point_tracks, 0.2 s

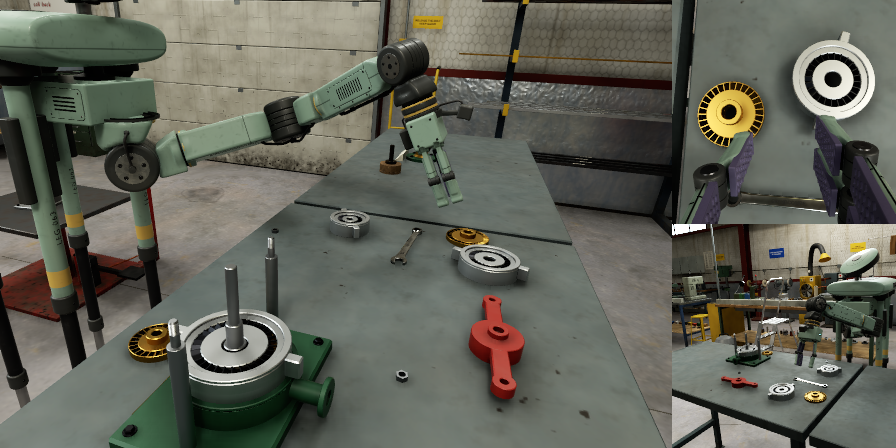R 211 -62 799, 38 90 21, -32 34 -88, 46. Base. Camera 359, 4 -92 -38
0: (426.4, 128.7, 0.774)
1: (449.6, 184.9, 0.828)
2: (446.6, 194.6, 0.770)
base: (0.000, 0.000, 0.000)

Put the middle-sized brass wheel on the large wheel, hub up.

0: (448.2, 133.6, 0.795)
1: (462.1, 189.7, 0.856)
2: (460.0, 199.7, 0.798)
